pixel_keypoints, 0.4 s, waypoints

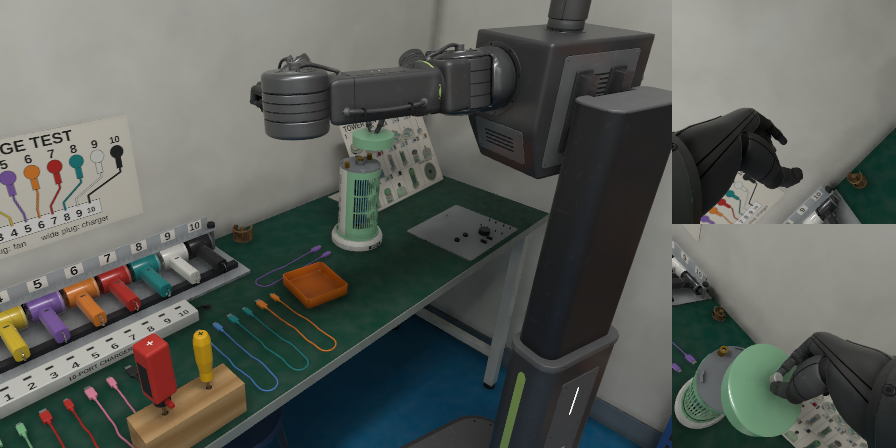R 103 -260 1420, -4 87 49, -81 -32 50, 2, tips 13 28 104, 13 49 106, 6 37 53, -8 36 47, -18 35 43. L -152 -246 1182, -26 63 73, 51 74 -45, 23, tips 13 -15 104, 13 -64 105, 6 -37 62, -8 -33 55, -18 -33 50. Base. Camera 1582, 2 -88 -48

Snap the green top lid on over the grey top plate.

R527306492526373495522371492t501513496i502487495m500500500r500500500l500500500 L442270500438348499427326501t500500500i500500500m500500500r500500500l500500499 B500500500
